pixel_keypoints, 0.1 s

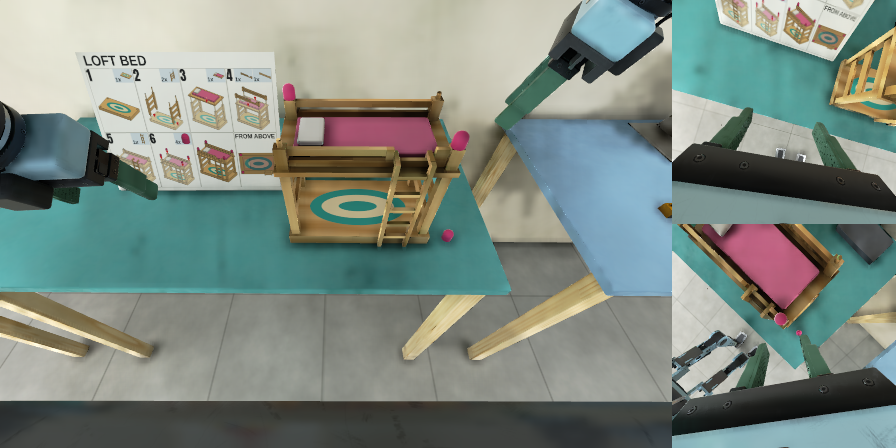R 221 -145 337, -27 43 86, 56 -66 50, 44. L -276 -40 329, -3 21 98, 100 -5 4, 84. Base. Head 0 53. Camera 506, 0 -60 -80

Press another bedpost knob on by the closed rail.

R877142372724339410734307417 L153375499 B500500500 E500500
